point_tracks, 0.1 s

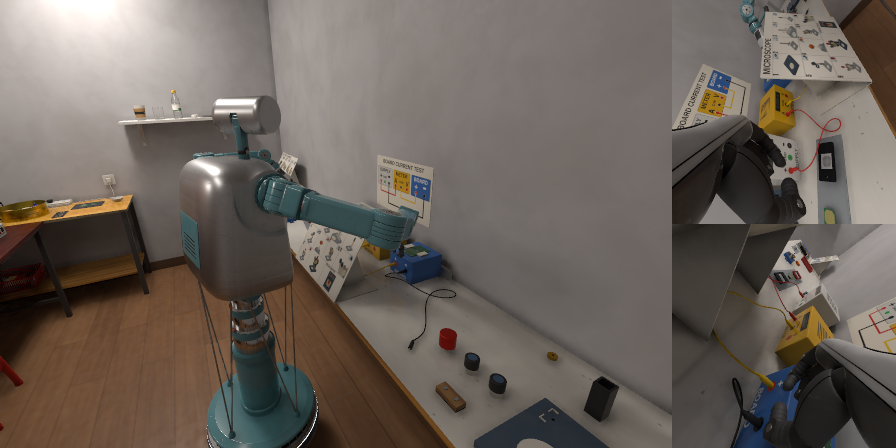R 238 120 1252, 23 88 41, -29 -34 90, 8, tips 17 30 106, 18 64 108, 6 43 74. L -242 -160 1679, 22 77 60, -83 -17 53, 9, tips 18 -30 106, 18 -64 108, 6 -44 74. Base. Camera 698, -4 -93 -36
0: (391.3, 226.7, 1.203)
1: (398.1, 255.4, 1.240)
2: (394.7, 252.3, 1.265)
3: (0.017, 0.030, 0.106)
4: (0.018, 0.064, 0.108)
5: (0.006, 0.043, 0.074)
10: (281.2, 172.4, 1.607)
11: (286.5, 192.0, 1.686)
12: (290.7, 192.7, 1.671)
13: (0.018, -0.030, 0.106)
14: (0.018, -0.064, 0.108)
15: (0.006, -0.044, 0.074)
base: (0.000, 0.000, 0.000)

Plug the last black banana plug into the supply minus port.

0: (393.7, 229.6, 1.179)
1: (400.5, 259.2, 1.212)
2: (398.1, 255.7, 1.238)
4: (0.018, 0.063, 0.108)
5: (0.006, 0.044, 0.075)
10: (281.1, 172.3, 1.607)
11: (286.5, 191.9, 1.686)
12: (290.7, 192.6, 1.671)
14: (0.018, -0.063, 0.108)
15: (0.007, -0.044, 0.074)
